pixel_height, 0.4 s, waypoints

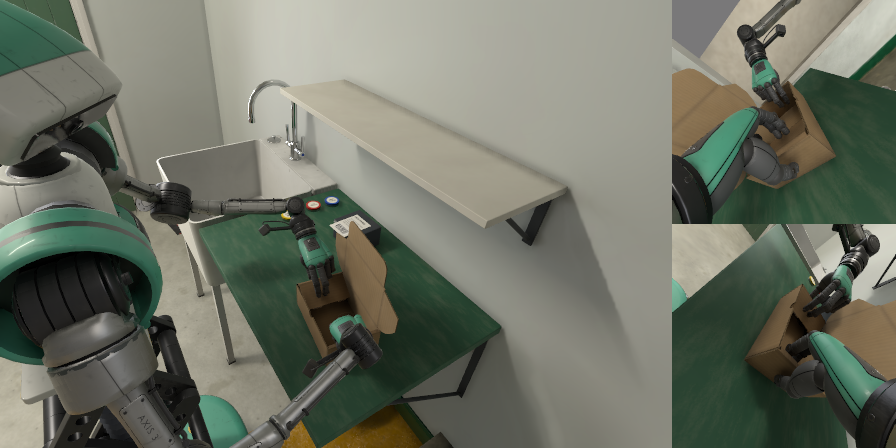R 62 770 545, 23 96 16, -40 -6 92, 3, tips 15 37 124, 25 55 125, 5 56 125, -10 44 56, -22 42 51. L -17 745 725, 20 95 -23, -38 29 88, 47, tips 15 -17 124, 24 -78 126, 6 -81 126, -10 -40 66, -22 -39 60. Base. Camera 807, 3 59 81, 100 -5 0

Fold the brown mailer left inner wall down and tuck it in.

R346353028499500501497t503529487i496487494m500489494r500500500l500500501 L316288052524496491497t500494500i500498499m500501500r500500500l500500500
